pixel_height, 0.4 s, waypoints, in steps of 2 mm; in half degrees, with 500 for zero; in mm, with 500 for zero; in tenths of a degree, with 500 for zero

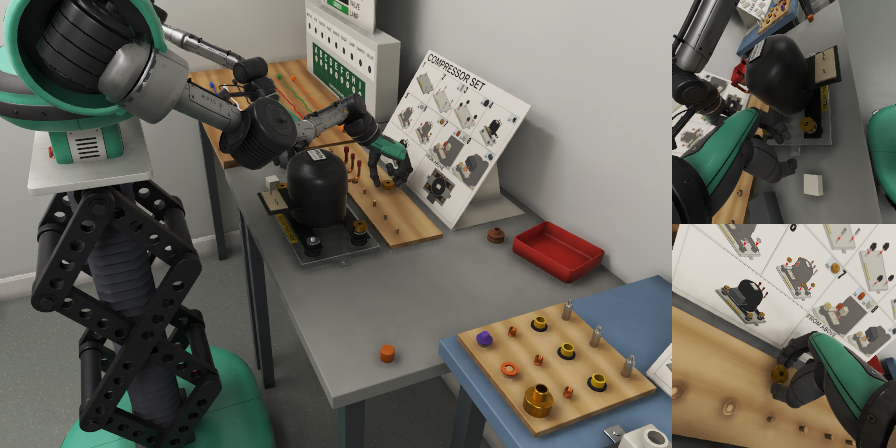R 120 652 1190, 0 100 0, 97 0 23, 32, tips 15 23 124, 24 70 125, 6 70 125, -10 40 66, -21 39 59. L -124 599 1178, 0 100 0, -77 0 63, 31, tips 15 -24 124, 23 -70 126, 6 -70 125, -10 -40 66, -21 -39 59. Base. Camera 1485, 0 55 84, 100 1 0

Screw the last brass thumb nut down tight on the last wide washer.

R386181414500500500488t500506500i500493500m500493500r500500499l500500500 L283162443500500500501t500500500i500500500m500500500r500500500l500500500 B500500500
